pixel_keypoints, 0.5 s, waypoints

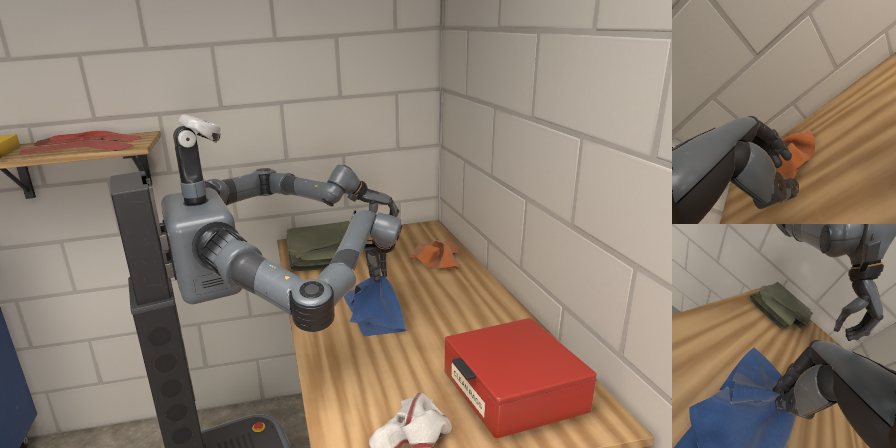R 116 154 1555, 7 92 39, -16 -37 91, 0, tips 13 39 124, 24 49 125, 6 53 126, -13 48 121. L 167 -2 1758, 23 89 39, -95 29 -10, 26, tips 17 -25 123, 25 -68 124, 6 -68 124, -14 -68 121. Base. Camera 844, -6 -93 -37

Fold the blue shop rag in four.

R544490472546548477546543477t510542477i498476488m500485492r500500500 L541449500541502500557494501t500501499i500500500r500500500 B500500500
